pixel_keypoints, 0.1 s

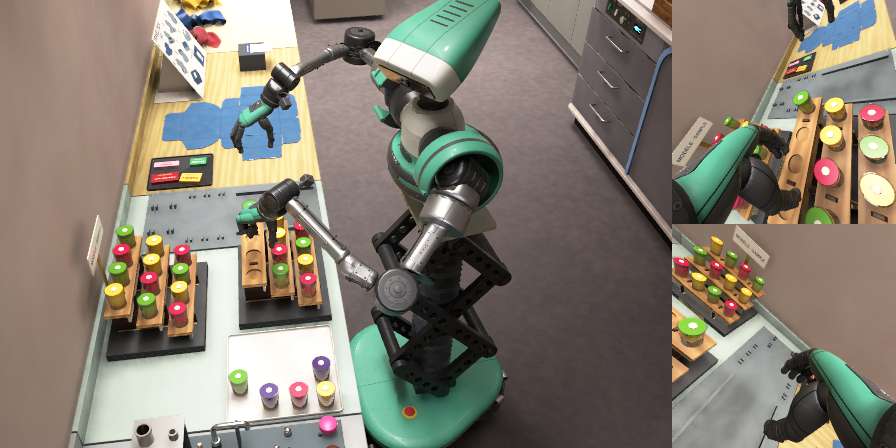R -230 -223 1935, 3 78 63, -98 15 -15, 69, tips 15 4 124, 21 89 126, 4 89 125, -13 89 122, -28 89 109. L -184 34 1690, 2 77 64, 75 41 -52, 51, tips 15 -14 124, 23 -80 126, 7 -80 125, -10 -40 65, -22 -40 59. Base. Camera 1297, -2 -77 -63

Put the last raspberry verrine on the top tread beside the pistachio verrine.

R415327500435379500401386500t500500500m500500500l500502500 L426490479443557478421535482t500500500i500500500m500500500r500499501l501501501
